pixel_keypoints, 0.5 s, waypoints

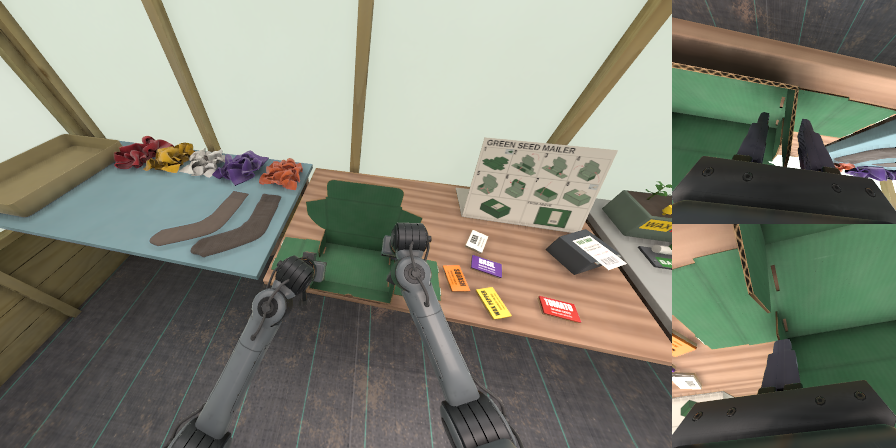R 183 96 721, 9 30 95, -98 -15 14, 0. L -65 130 726, 13 7 99, -98 -15 14, 40. Base. Camera 671, 0 -68 -74

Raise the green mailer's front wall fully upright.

R564533505562546503552544505 L474553572474546560491551561 B500500500
